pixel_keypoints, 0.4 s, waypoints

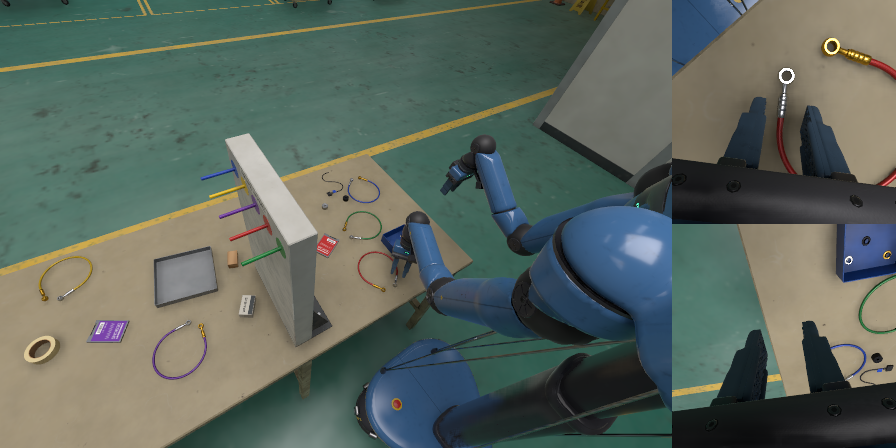R 430 -134 1158, -19 51 84, -84 35 -41, 34. L 237 180 1145, -18 84 52, -95 -29 13, 34. Base. Camera 1022, 8 -63 -78

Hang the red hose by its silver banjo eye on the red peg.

R628415500 L569541514552574513566581514 B500500500
